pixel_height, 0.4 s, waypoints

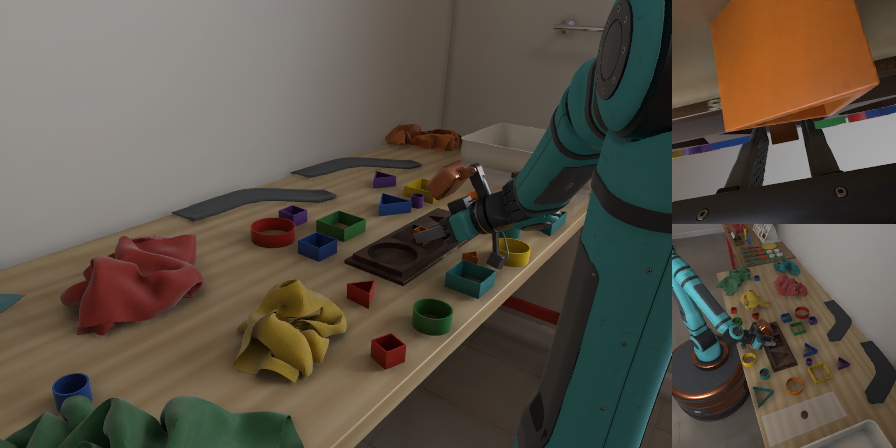R 191 432 976, -66 52 54, -63 0 -77, 33. Camera 462, 1 39 92, 100 -3 0

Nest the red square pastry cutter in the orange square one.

R426230035500500500500
